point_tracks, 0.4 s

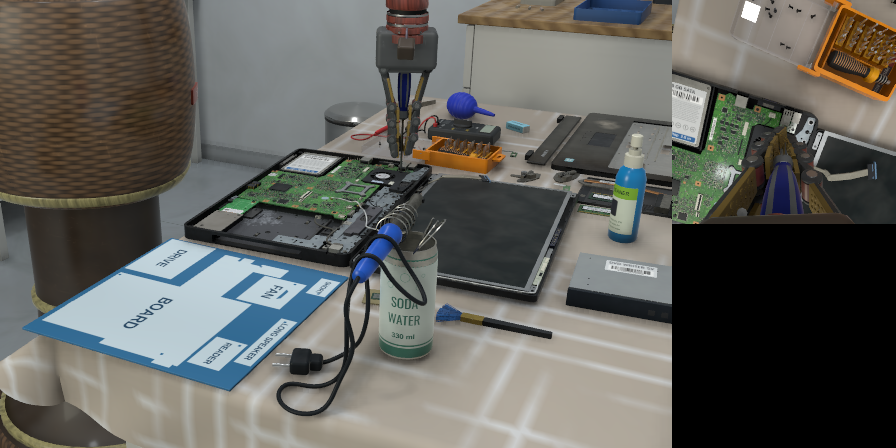R 106 -129 1323, -1 92 39, 100 3 -4, 11. Base. Camera 457, 1 -92 -39
0: (404.5, 66.6, 1.276)
1: (391.8, 141.4, 1.323)
2: (411.1, 141.8, 1.322)
base: (0.000, 0.000, 0.000)

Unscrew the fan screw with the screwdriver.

0: (404.1, 67.6, 1.277)
1: (395.5, 143.7, 1.318)
2: (405.6, 141.4, 1.330)
